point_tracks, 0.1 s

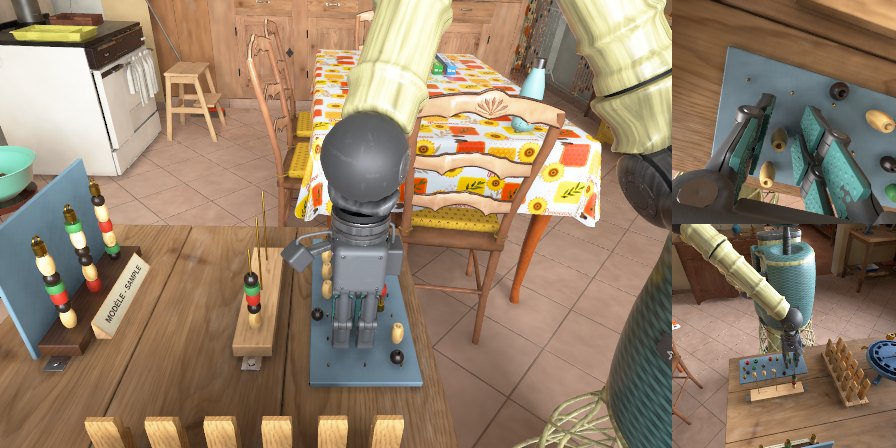R 21 128 541, -4 84 54, -3 -55 84, 28. Camera 427, 4 -84 -54
0: (357.1, 247.7, 0.475)
1: (352.3, 338.1, 0.520)
2: (350.0, 309.9, 0.561)

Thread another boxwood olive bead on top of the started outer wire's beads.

0: (356.5, 249.5, 0.477)
1: (351.6, 339.4, 0.522)
2: (349.3, 311.2, 0.562)
